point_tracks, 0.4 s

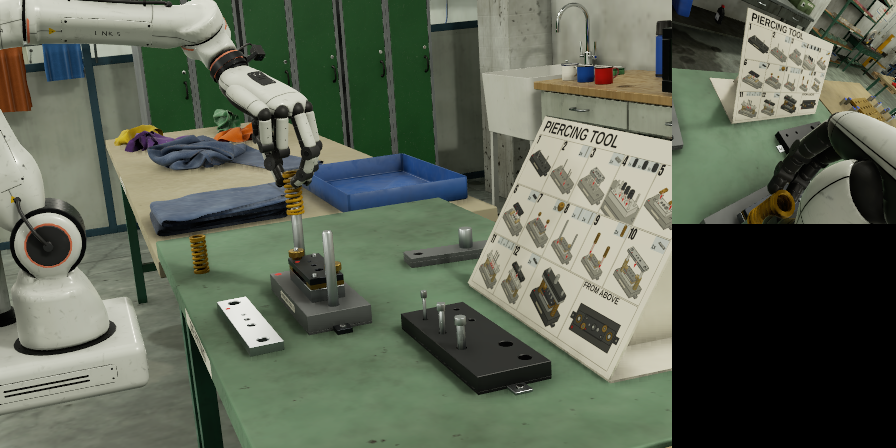R -75 -81 1454, 14 96 23, 77 4 -63, 22, tips 21 44 176, 34 87 178, 9 87 177, -14 61 79, -31 59 72. Base. Camera 469, -9 -97 -24
0: (278.8, 102.6, 1.427)
1: (281.0, 174.2, 1.467)
2: (299.4, 174.2, 1.441)
3: (0.021, 0.044, 0.176)
4: (0.034, 0.087, 0.178)
5: (0.009, 0.087, 0.177)
6: (-0.014, 0.061, 0.079)
7: (-0.031, 0.059, 0.072)
base: (0.000, 0.000, 0.000)

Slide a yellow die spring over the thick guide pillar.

0: (282.2, 131.9, 1.437)
1: (287.4, 202.2, 1.473)
2: (299.1, 202.6, 1.456)
3: (0.023, 0.058, 0.172)
4: (0.033, 0.080, 0.176)
5: (0.009, 0.081, 0.175)
7: (-0.030, 0.059, 0.073)
